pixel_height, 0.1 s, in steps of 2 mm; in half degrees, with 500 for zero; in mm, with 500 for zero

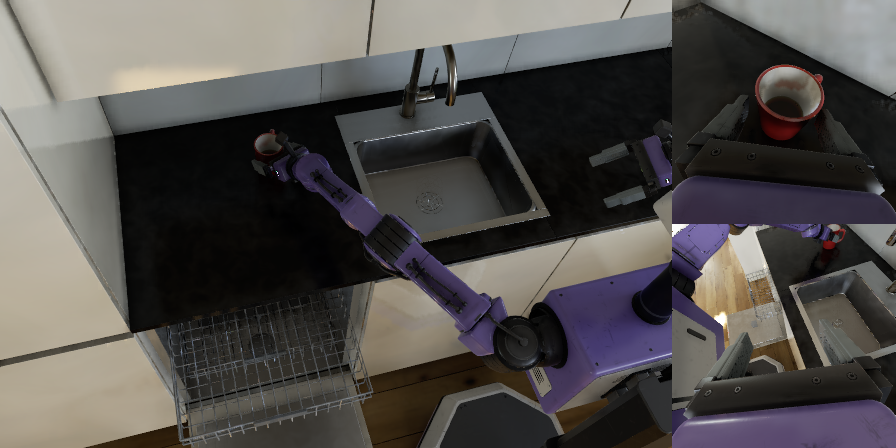R 602 951 756, -81 59 -3, -7 -5 100, 94. L -115 1212 1015, -54 52 66, 78 0 63, 94. Camera 2191, 4 83 55, 100 -4 0

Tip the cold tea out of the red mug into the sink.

R603180620500500500500 L268153485500500500500
